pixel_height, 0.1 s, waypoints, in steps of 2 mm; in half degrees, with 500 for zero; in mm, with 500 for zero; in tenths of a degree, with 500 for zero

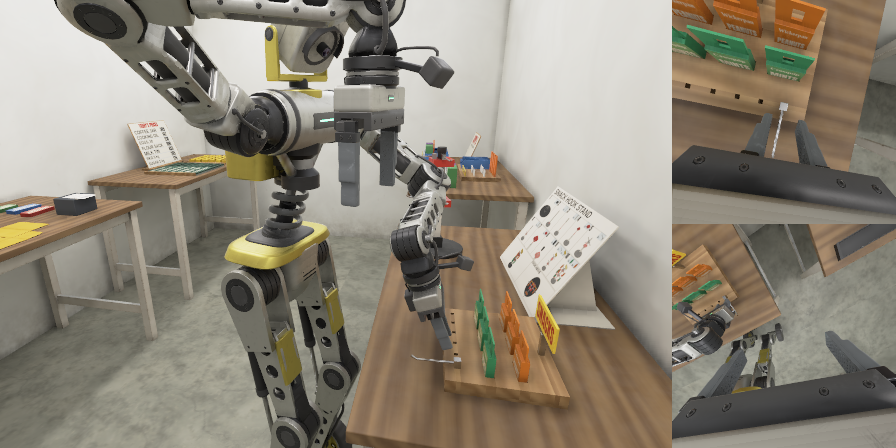R 43 111 500, 0 100 0, -46 0 -89, 110. L 212 461 682, 37 93 -9, -23 0 -97, 34. Base. Camera 1277, 0 31 95, 100 1 0

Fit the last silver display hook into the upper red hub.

R370184583 L444335409500500500500 B500500500
